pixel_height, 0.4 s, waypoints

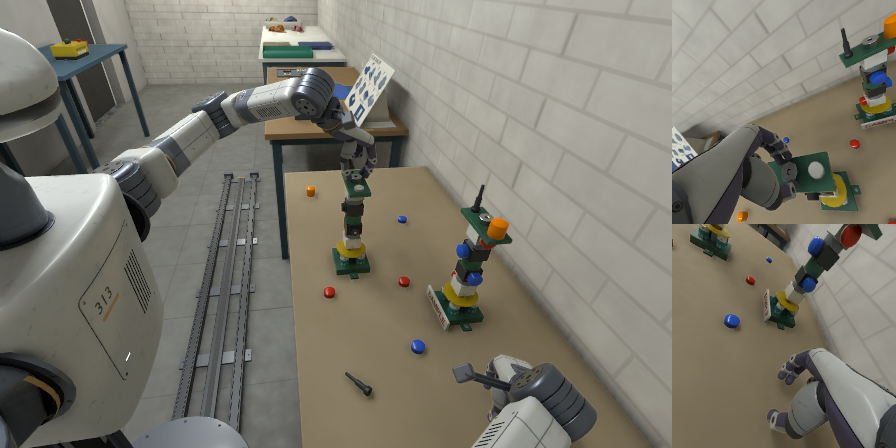R 303 622 321, 0 100 0, 36 0 93, 44, tips 15 17 124, 24 76 125, 6 76 126, -10 40 66, -22 39 60. L 59 384 736, 1 100 0, -86 1 -51, 28, tips 15 -25 124, 24 -68 125, 6 -68 125, -10 -40 66, -22 -39 59. Base. Camera 669, 1 59 81, 100 -3 0

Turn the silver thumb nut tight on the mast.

R492399047500500500499t500500500i500500500m500500500r500500500l500500500 L356173283500500500496t500503500i500509501m500507501r500500501l500500501 B500500500
